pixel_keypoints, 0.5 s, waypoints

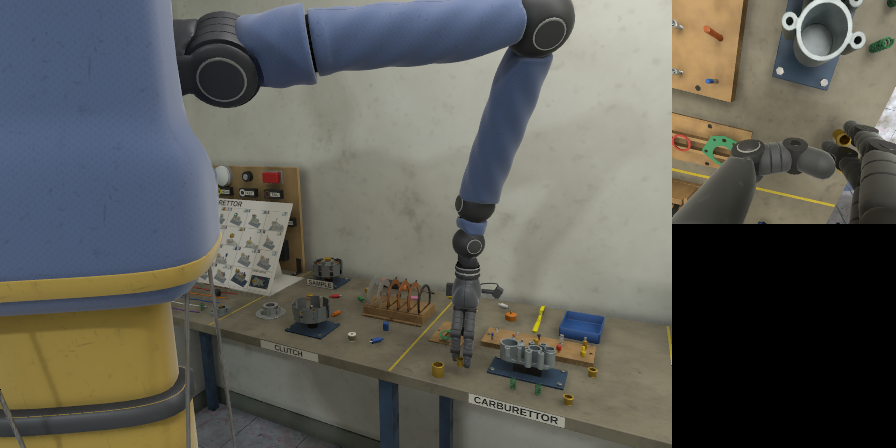R 329 299 1245, 3 97 26, -35 25 -90, 21, tips 0 32 125, 15 88 178, -15 63 178. Base. Camera 632, -4 -97 -22

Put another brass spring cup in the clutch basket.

R599567525600628520598635527t500500500i500485505m500514498 B500500500
